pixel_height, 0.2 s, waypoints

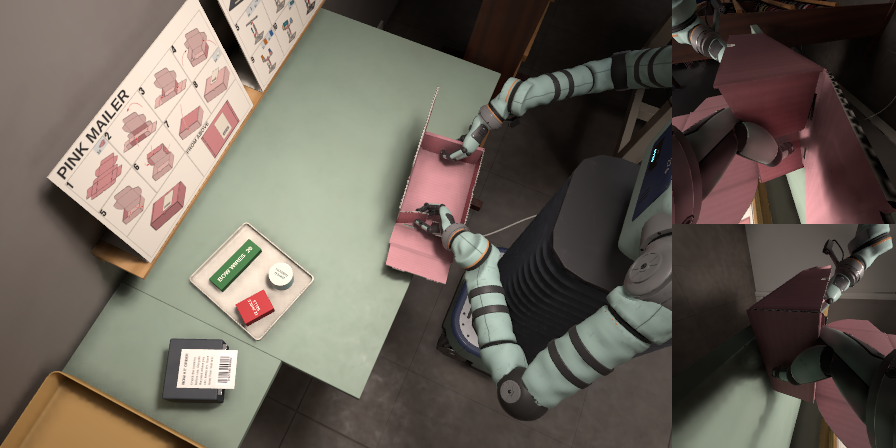R 294 1153 714, -61 76 24, -36 1 -93, 8, tips 12 37 104, 18 57 104, 3 57 104. L 206 1155 515, -74 64 23, -26 4 -97, 0, tips 11 -38 101, 18 -47 105, 4 -47 104. Base. Camera 1178, 1 92 40, 100 -1 0

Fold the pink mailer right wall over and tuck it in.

R447149015501498505492t501507498i500499500m500500501 L416220020500500501500t502482491i498517492m500504498 B500500500
